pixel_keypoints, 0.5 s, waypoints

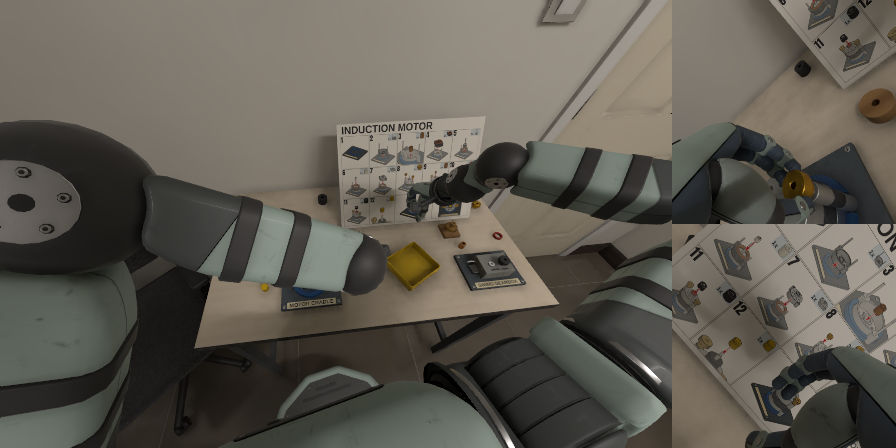R 215 -37 608, 0 63 78, -14 -77 62, 40, tips 13 13 105, 20 66 106, 6 66 105, -8 34 55. L -25 80 514, 0 63 78, 44 70 -56, 18, tips 12 -23 104, 20 -54 105, 5 -53 105, -8 -36 47. Base. Head -16 51. Camera 561, 0 -63 -78

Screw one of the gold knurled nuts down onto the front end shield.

R592426499581489504575468495t500500500i500500500m500500500r500500500 L486504507490557514486545499t501488497i499505498m500506497r500500500
